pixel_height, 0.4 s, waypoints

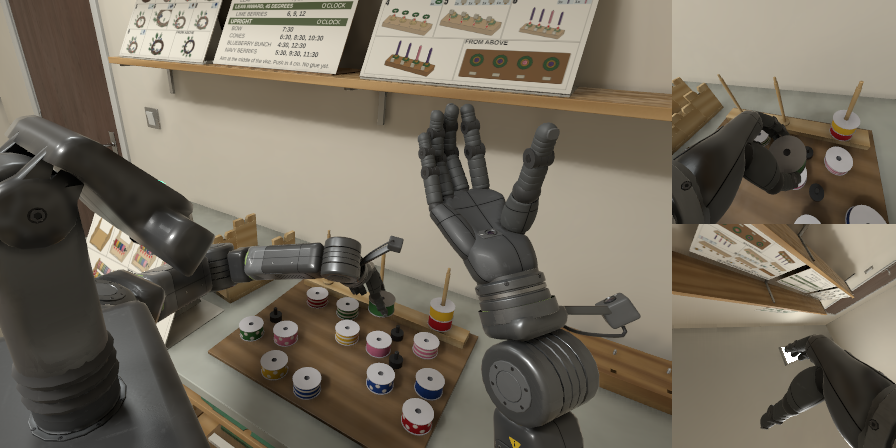R 148 73 362, -10 -99 2, -27 5 96, 96, tips 15 -12 123, 21 106 124, 4 106 125, -13 107 122, -28 104 102. L 113 540 731, 45 89 2, 6 -1 -100, 53, tips 15 -11 124, 24 -80 126, 7 -79 125, -10 -41 57, -21 -40 52. Base. Camera 692, 1 43 90, 100 -2 0

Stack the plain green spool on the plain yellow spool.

R496125620500500500500t500500500i500500500r500500500l500500500 L418271208500506500485t501487499i500505500m500507499r500498499l500499499
